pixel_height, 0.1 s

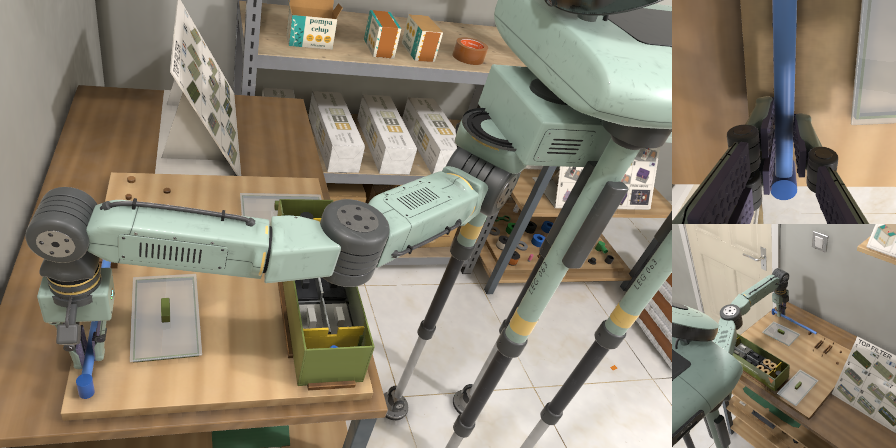R -252 720 514, 0 100 1, 98 0 18, 13. Base. Camera 779, 10 63 77, 99 -16 0

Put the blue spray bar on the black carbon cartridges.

R092335087500500500487 B500500500
